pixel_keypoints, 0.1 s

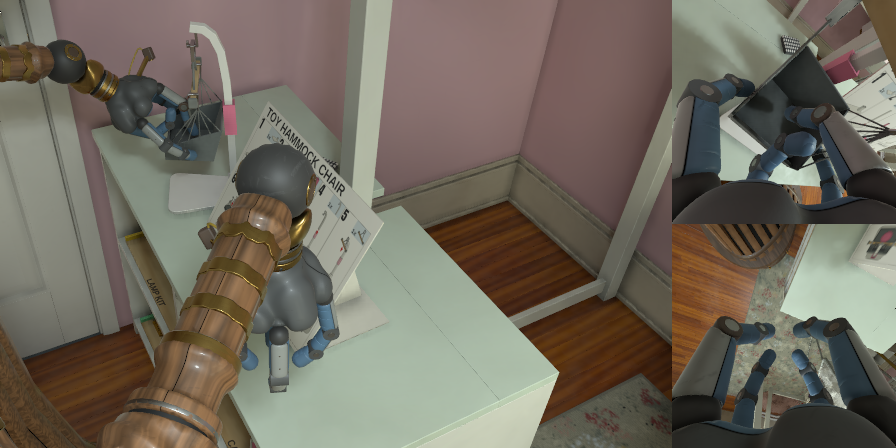R -78 171 943, -6 76 65, 99 -4 13, 43, tips 0 -31 178, 31 0 179, 0 31 179, -31 0 179. L -316 -189 1551, 71 42 57, 68 -64 -37, 0, tips 0 15 179, 67 1 180, 0 26 113, -68 0 180. Base. Camera 1038, 5 -76 -65

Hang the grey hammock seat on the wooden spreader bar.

R439599500416699500461694499t500500500i500500500m500499500r501500500 L302325497354361498347373500i486500499m500500500r513500499 B500500500
